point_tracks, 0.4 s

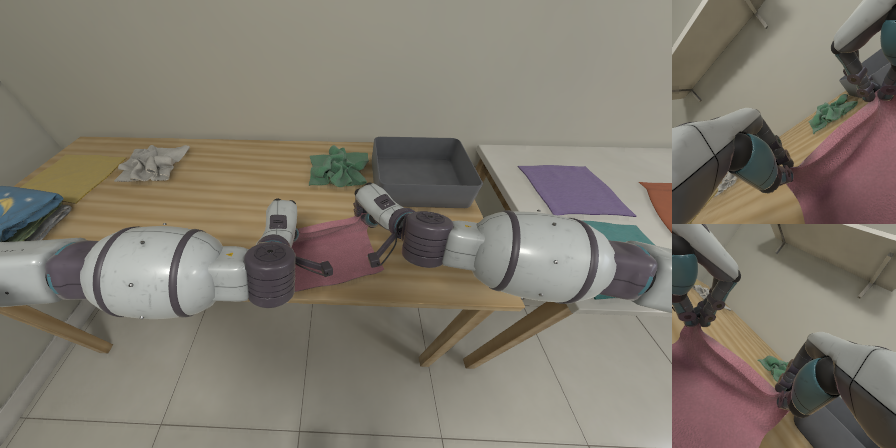R 70 -29 692, -14 19 97, -40 -91 12, 0, tips 17 45 154, 29 64 155, 7 65 155. L -128 10 659, -15 19 97, 8 98 -18, 0, tips 22 -45 154, 30 -63 155, 6 -60 154. Base. Head 0 49. Camera 1396, 0 -66 -75
0: (373.3, 200.4, 0.575)
1: (362.3, 215.8, 0.691)
2: (359.3, 209.2, 0.693)
3: (0.017, 0.045, 0.154)
4: (0.029, 0.064, 0.155)
5: (0.007, 0.065, 0.155)
10: (283.5, 217.1, 0.542)
11: (286.0, 230.7, 0.657)
12: (285.7, 223.1, 0.661)
13: (0.022, -0.045, 0.154)
14: (0.030, -0.063, 0.155)
15: (0.006, -0.060, 0.154)
base: (0.000, 0.000, 0.000)
head: (-0.001, 0.851)

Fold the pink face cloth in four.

0: (378.0, 215.3, 0.572)
1: (365.1, 224.7, 0.689)
2: (362.2, 217.9, 0.690)
3: (0.025, 0.076, 0.141)
4: (0.028, 0.042, 0.145)
5: (0.007, 0.055, 0.150)
10: (286.3, 233.2, 0.540)
11: (287.4, 240.0, 0.656)
12: (287.1, 232.3, 0.658)
13: (0.025, -0.077, 0.141)
14: (0.028, -0.042, 0.146)
15: (0.007, -0.053, 0.150)
